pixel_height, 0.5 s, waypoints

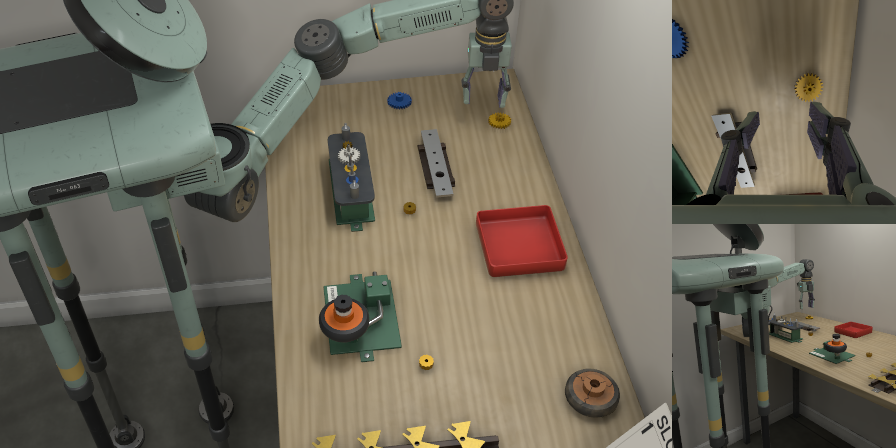R 271 1242 1556, -1 100 -1, 100 1 -3, 63. Base. Camera 1337, -3 72 69, 100 4 0

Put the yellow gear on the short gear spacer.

R500104048501500499500 B500500500
